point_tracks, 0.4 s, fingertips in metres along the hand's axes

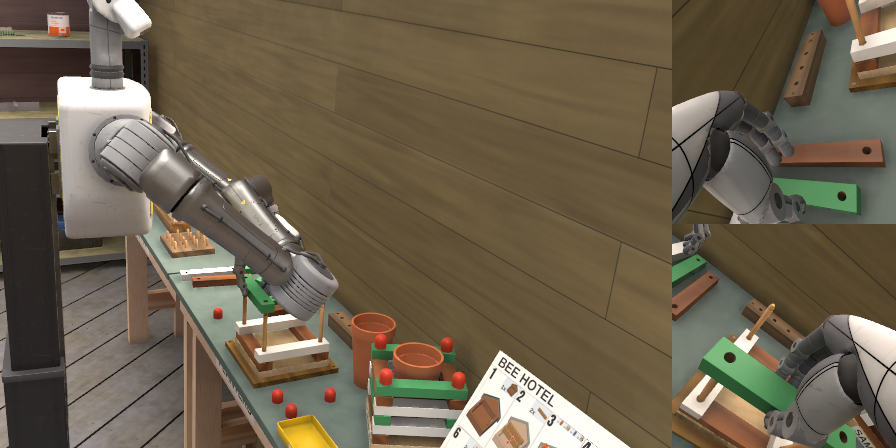R -194 156 1747, -7 94 32, 88 -9 46, 27, tips 15 30 134, 25 73 135, 7 73 135, -11 72 131. L -152 123 2103, -6 94 33, -90 -19 38, 41, tips 14 -22 134, 25 -79 135, 7 -79 135, -11 -80 131. Camera 926, 7 -94 -33
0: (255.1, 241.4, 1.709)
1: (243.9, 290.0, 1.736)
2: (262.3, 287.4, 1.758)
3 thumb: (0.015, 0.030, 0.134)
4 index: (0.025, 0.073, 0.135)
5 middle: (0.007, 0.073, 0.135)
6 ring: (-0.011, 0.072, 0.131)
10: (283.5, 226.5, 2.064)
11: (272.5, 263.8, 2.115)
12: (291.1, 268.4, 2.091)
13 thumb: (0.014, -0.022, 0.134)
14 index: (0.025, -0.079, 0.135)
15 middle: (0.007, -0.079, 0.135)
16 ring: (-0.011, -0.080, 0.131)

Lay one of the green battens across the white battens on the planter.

0: (255.1, 245.8, 1.712)
1: (246.8, 293.8, 1.743)
2: (259.5, 292.0, 1.758)
3 thumb: (0.015, 0.051, 0.128)
4 index: (0.024, 0.061, 0.132)
5 middle: (0.007, 0.066, 0.133)
6 ring: (-0.011, 0.069, 0.130)
10: (283.4, 226.5, 2.064)
11: (272.4, 263.7, 2.115)
12: (291.0, 268.3, 2.092)
14 index: (0.025, -0.080, 0.135)
15 middle: (0.006, -0.079, 0.135)
